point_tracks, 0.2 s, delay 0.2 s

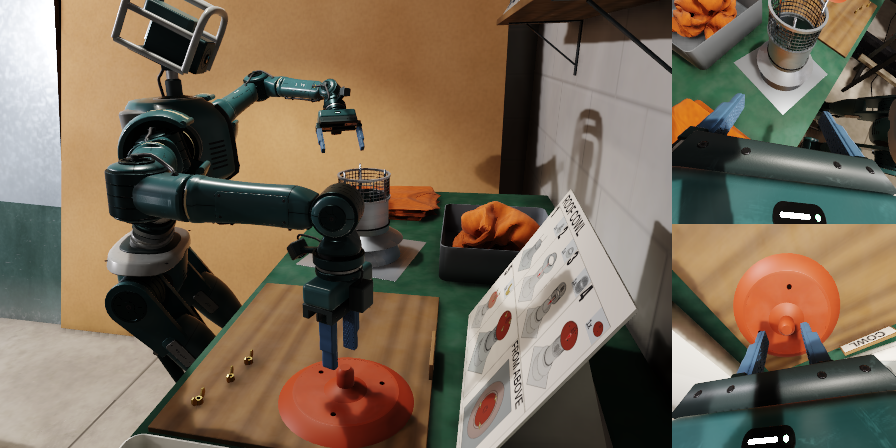R 7 180 700, 2 95 32, 52 -28 80, 46. L 19 -224 1417, 16 88 -44, -98 9 -18, 104. Base. Camera 1311, -3 -94 -33
0: (338.1, 271.9, 0.661)
1: (327.2, 360.4, 0.674)
2: (351.0, 337.8, 0.727)
10: (334.9, 113.1, 1.470)
11: (320.4, 146.9, 1.406)
12: (362.3, 144.5, 1.429)
base: (0.000, 0.000, 0.000)

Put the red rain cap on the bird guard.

0: (343.0, 290.1, 0.673)
1: (332.5, 377.2, 0.684)
2: (355.2, 353.9, 0.738)
